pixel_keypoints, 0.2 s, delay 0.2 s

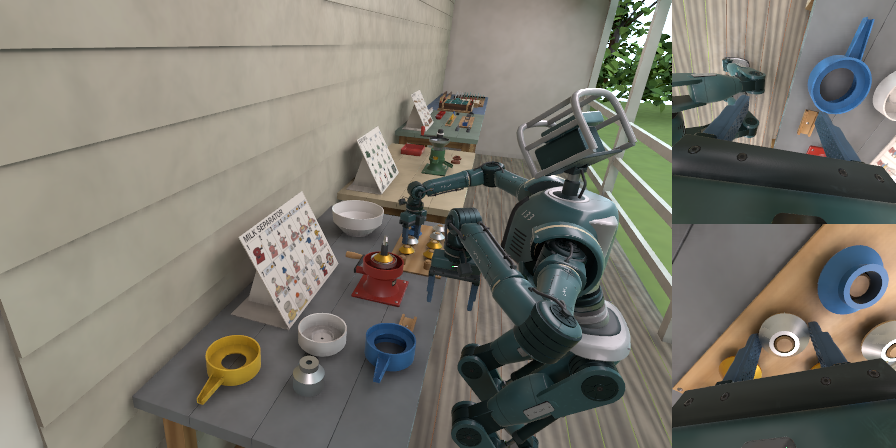R 304 61 1761, -4 91 40, 76 -23 60, 61. L 275 185 1047, -4 91 41, -94 -17 28, 85. Base. Camera 1497, 4 -92 -40

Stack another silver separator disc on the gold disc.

R577469492568514494579508490 L620547500 B500500500
